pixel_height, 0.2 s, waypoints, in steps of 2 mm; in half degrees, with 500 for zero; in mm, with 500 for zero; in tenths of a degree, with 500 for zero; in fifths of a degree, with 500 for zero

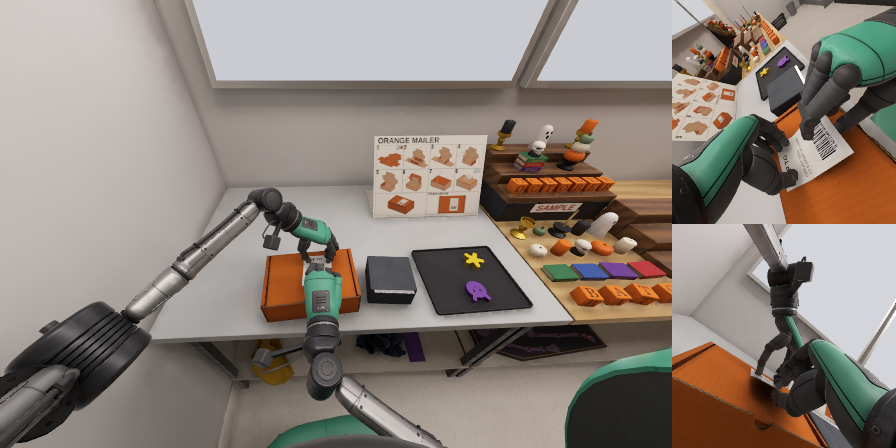R -43 462 311, -4 64 77, -4 -77 64, 13, tips 15 26 124, 15 64 125, 7 44 70, -10 40 61, -22 40 56. L -44 483 383, 0 100 1, -99 0 -12, 36, tips 15 -21 124, 21 -74 126, 4 -72 125, -13 -73 122, -28 -75 109. Base. Head -9 40. Camera 1381, 1 68 73, 100 -1 0

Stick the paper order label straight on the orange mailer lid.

R315275460501500500502t500499500i500500501m500500501r500500502l500499504 L317259446499500502503t501500500i500498500m500495501r500500500l500500500 B500500500 E504495
